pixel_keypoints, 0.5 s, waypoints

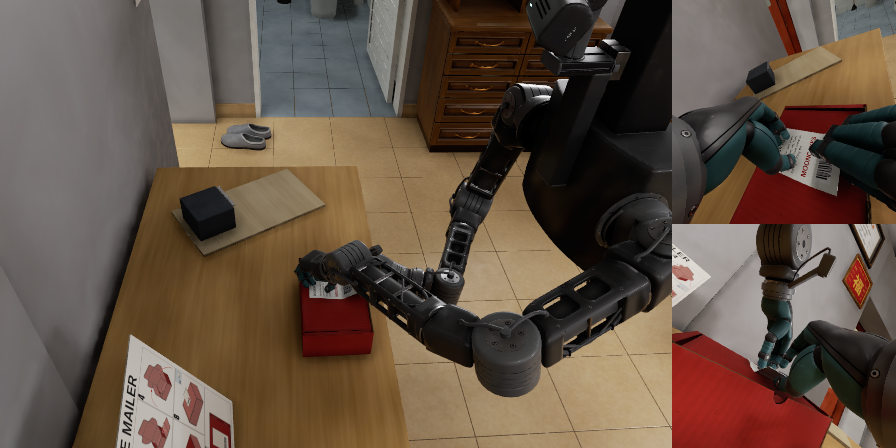R 34 136 1237, -85 27 46, -50 -72 -49, 8, tips 15 30 124, 16 62 125, 6 44 68, -10 40 63. L -34 140 1240, 1 66 75, 70 54 -47, 25, tips 16 -28 123, 21 -69 126, 4 -66 124, -13 -70 121. Base. Camera 1017, 5 -75 -66

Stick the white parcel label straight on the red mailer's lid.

R560567500518592501510577499t501497502i499501500m500500506r500500503 L484547505496605500477582509t499515503i500500500m499487504r500499500 B500500500
